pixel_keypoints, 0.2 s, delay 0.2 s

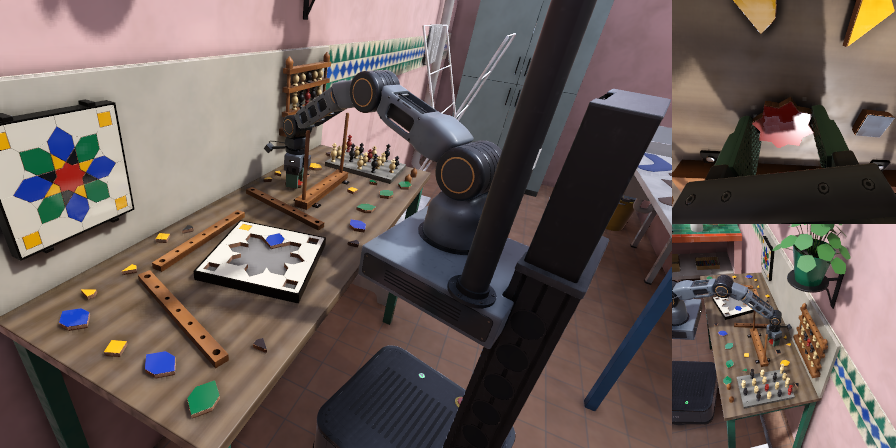R -140 -148 1314, -10 86 50, 17 -48 86, 55. Base. Camera 561, 10 -86 -50

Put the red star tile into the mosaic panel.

R457353453452412458458402453
